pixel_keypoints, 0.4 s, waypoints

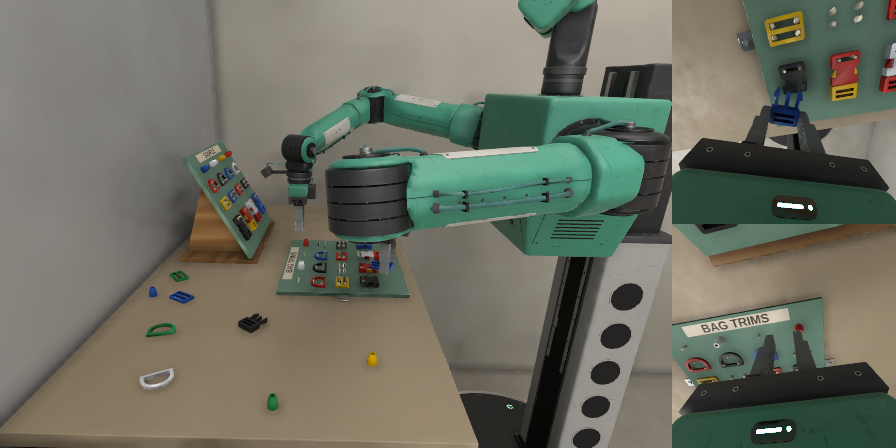R -100 2 1122, -2 95 32, 1 -32 95, 26. L 115 91 914, -3 95 32, 37 -28 88, 37. Base. Camera 453, 2 -94 -33

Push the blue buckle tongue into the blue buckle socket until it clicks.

R463436500 L554456648551520624550525662 B500500500
